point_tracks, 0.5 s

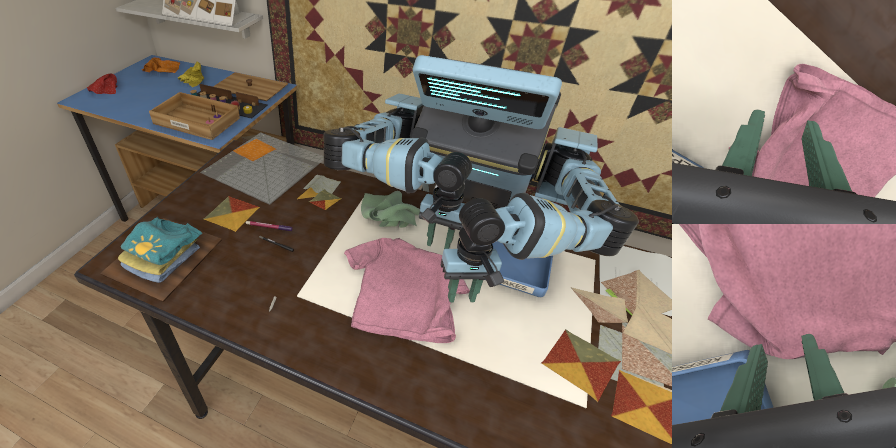R 260 48 1107, -1 79 61, -89 -28 36, 33. L 282 161 980, -1 79 61, -100 0 -1, 36. Base. Camera 900, -1 -74 -68
0: (445.4, 203.0, 1.034)
1: (448.2, 245.2, 1.098)
2: (427.7, 238.9, 1.117)
10: (471.5, 254.6, 0.907)
11: (448.6, 294.8, 0.980)
12: (473.5, 294.7, 0.981)
base: (0.000, 0.000, 0.000)

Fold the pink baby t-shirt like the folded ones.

0: (458.4, 213.2, 1.016)
1: (458.7, 256.6, 1.077)
2: (441.2, 245.8, 1.108)
10: (467.9, 261.7, 0.905)
11: (444.9, 300.4, 0.980)
12: (470.3, 302.4, 0.976)
